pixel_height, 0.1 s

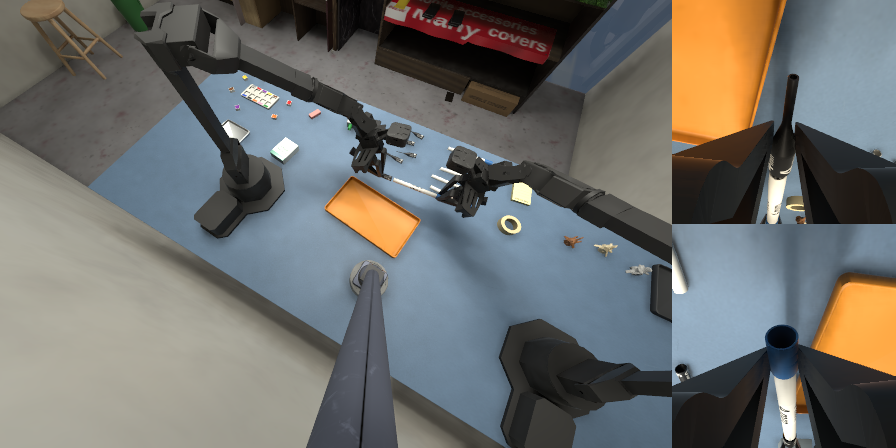R 286 543 293, -43 88 22, -44 2 -90, 13. L 129 549 372, 46 85 -26, 42 4 91, 11. Camera 642, 0 93 36, 100 0 0

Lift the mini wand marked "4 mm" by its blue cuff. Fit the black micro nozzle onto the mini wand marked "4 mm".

R439195099500500500496 L380172094500500500496
